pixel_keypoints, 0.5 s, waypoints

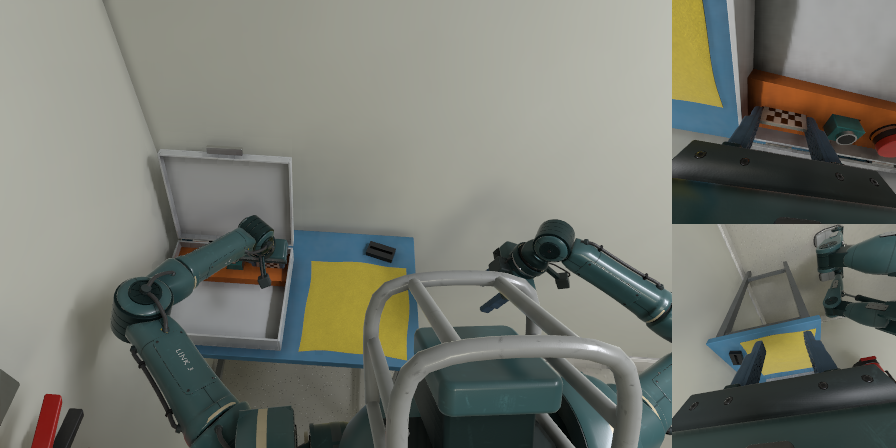R 316 150 1004, -37 57 73, -5 77 -63, 54. L -169 96 1181, -1 36 93, -100 -7 2, 59. Base. Camera 1034, 3 -63 -78

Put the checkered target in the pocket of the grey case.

R683560500 L425533501414554501450557501 B500500500
